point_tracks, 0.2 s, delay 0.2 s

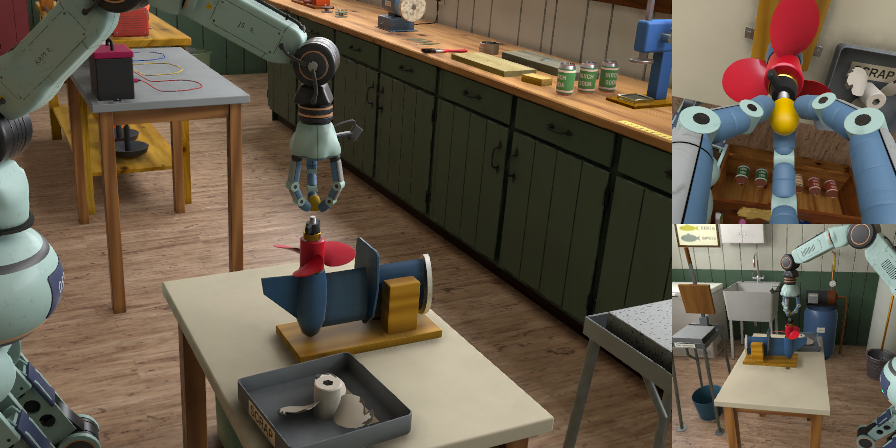R -40 -40 1489, -3 93 37, 13 37 -92, 17, tips 0 -17 147, 15 9 147, -13 8 146. Base. Camera 796, 3 -93 -36
0: (314.0, 136.1, 1.445)
1: (311.6, 197.3, 1.506)
2: (313.8, 204.4, 1.472)
3: (0.000, -0.017, 0.147)
4: (0.015, 0.009, 0.147)
5: (-0.013, 0.008, 0.146)
base: (0.000, 0.000, 0.000)

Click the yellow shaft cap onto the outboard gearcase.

0: (313.7, 138.2, 1.446)
1: (312.1, 200.8, 1.501)
2: (313.3, 205.0, 1.481)
3: (0.000, -0.009, 0.143)
4: (0.006, 0.001, 0.142)
5: (-0.007, 0.004, 0.142)
